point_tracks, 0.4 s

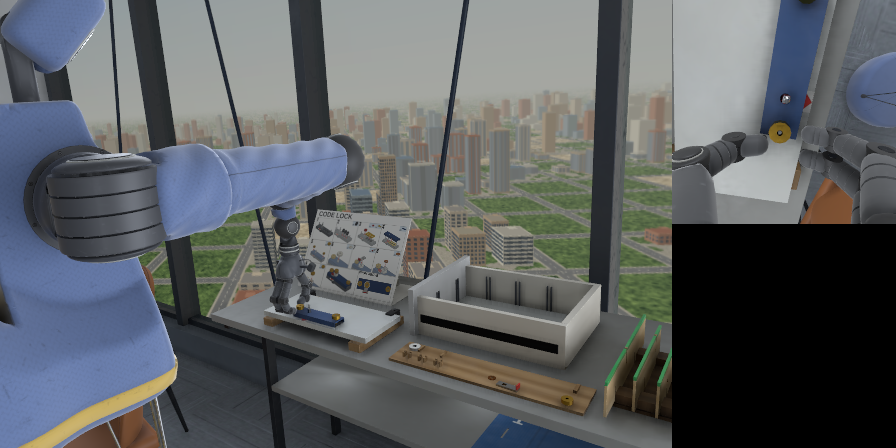R -126 261 1647, 7 97 22, -53 23 -82, 36, tips 0 -30 158, 15 29 160, -15 29 160. Base. Camera 684, -8 -97 -23
0: (290.5, 270.8, 1.620)
1: (299.4, 304.6, 1.670)
2: (288.6, 311.2, 1.624)
3: (0.000, -0.030, 0.158)
4: (0.015, 0.029, 0.160)
5: (-0.015, 0.029, 0.160)
base: (0.000, 0.000, 0.000)

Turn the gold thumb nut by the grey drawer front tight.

0: (293.8, 272.2, 1.605)
1: (302.7, 306.2, 1.656)
2: (291.8, 313.0, 1.609)
3: (0.000, -0.031, 0.158)
5: (-0.015, 0.030, 0.160)
base: (0.000, 0.000, 0.001)
